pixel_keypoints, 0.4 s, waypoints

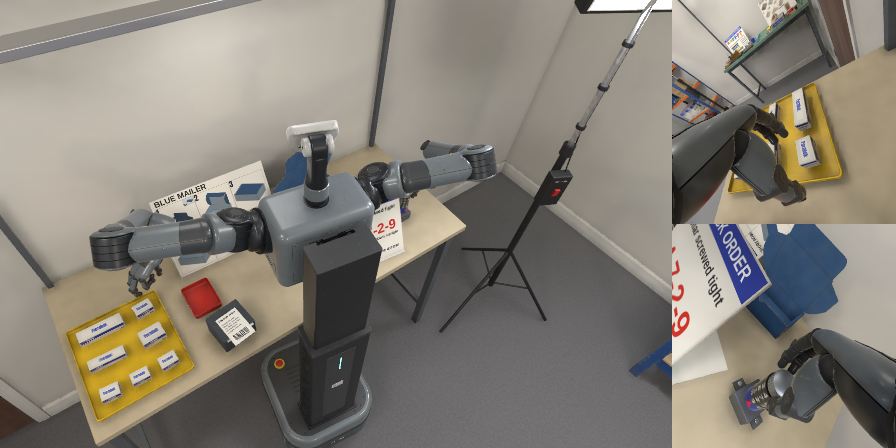R 272 -124 1799, -5 63 77, -91 -35 23, 44, tips 17 16 123, 26 77 125, 6 77 124, -13 40 66. L -613 189 1492, -5 64 76, 57 -61 55, 71, tips 17 -3 124, 27 -90 125, 6 -90 125, -13 -40 67. Base. Camera 2290, 5 -64 -76

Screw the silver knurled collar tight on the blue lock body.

R573419501575447512560457489t500500500i500500500r500500500 L302553501324569502300600499t500499500i500500500m500500500r500500500 B500500500
